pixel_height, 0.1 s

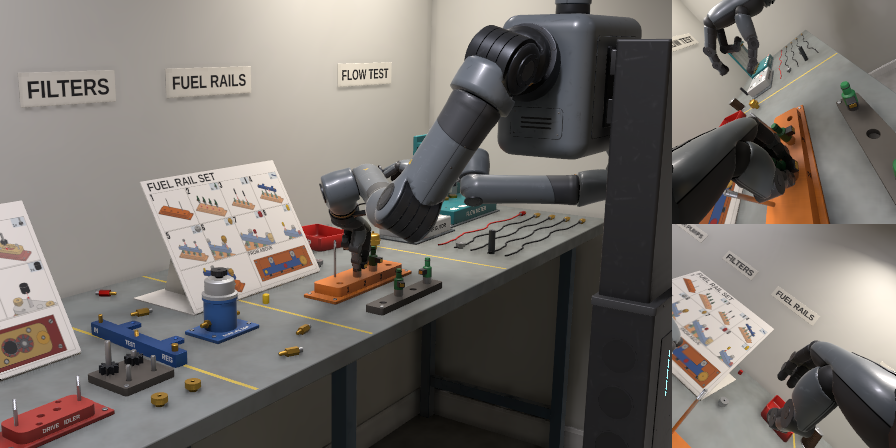R 132 359 1974, -56 78 27, -71 -63 33, 40, tips 17 18 123, 26 75 125, 6 75 125, -13 40 67. L 51 483 1797, -1 100 4, -30 3 -95, 9, tips 17 -35 123, 25 -59 125, 6 -62 125, -14 -43 57. Base. Camera 544, 0 21 98, 100 0 0

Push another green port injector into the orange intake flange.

R389195185500500500499t500500500i500500500m500500500r500500500 L357268050500500500491t509457474i498526487m500526485r500500500 B500500500
